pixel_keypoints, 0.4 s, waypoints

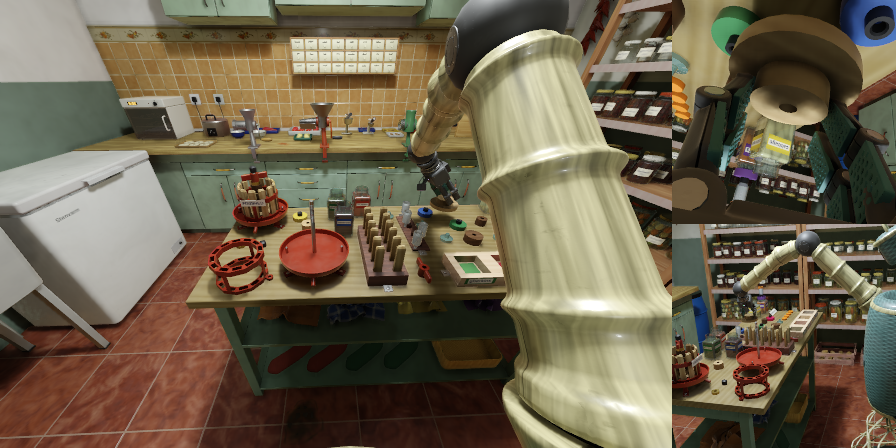R 427 -113 862, 63 57 53, -21 -53 82, 56. Base. Head -9 33. Camera 489, 0 -84 -54

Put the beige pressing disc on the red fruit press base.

R569411387589452398580442393 B500500500
